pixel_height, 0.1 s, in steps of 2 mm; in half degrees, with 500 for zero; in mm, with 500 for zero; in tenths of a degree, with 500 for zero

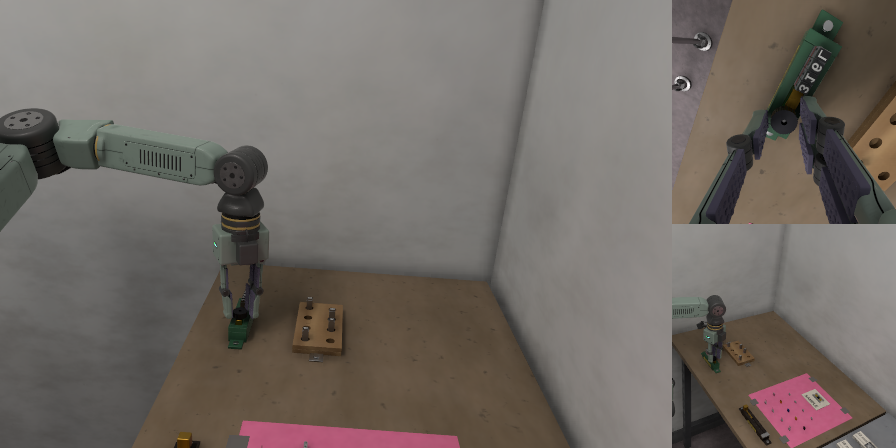R -134 496 860, 0 100 0, 90 0 43, 29. Base. Camera 1355, 3 36 93, 100 -7 0

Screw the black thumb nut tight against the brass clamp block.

R239304429 B500500500
